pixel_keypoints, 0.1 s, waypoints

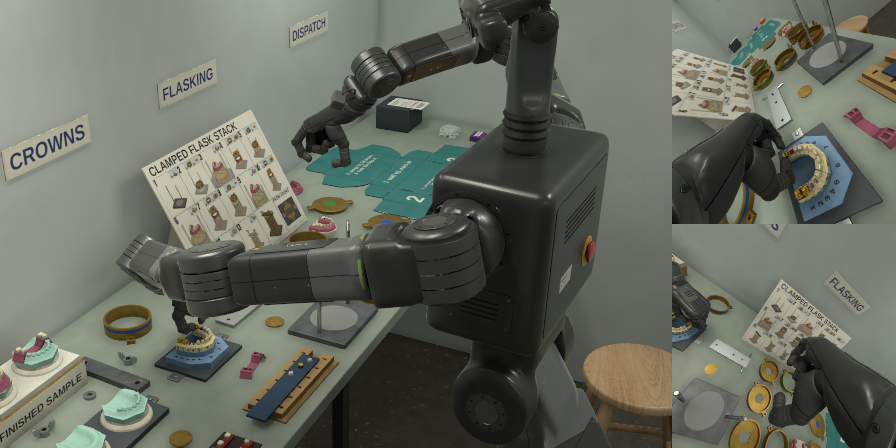R -27 -111 1725, 0 90 43, -86 -22 46, 28, tips 16 17 107, 16 77 108, 6 43 74, -10 40 66, -21 39 60. L -262 195 1685, 1 90 44, -46 40 -79, 5, tips 17 -33 107, 18 -61 108, 6 -43 72, -10 -41 64, -22 -39 58. Base. Camera 944, 0 -90 -43

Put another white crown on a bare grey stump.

R485323500497416499474409501t500500500i500500501m500500500r500500499l500500500 L355569500355658498365647501i500500500m500500502r500500501l501500502 B500499500
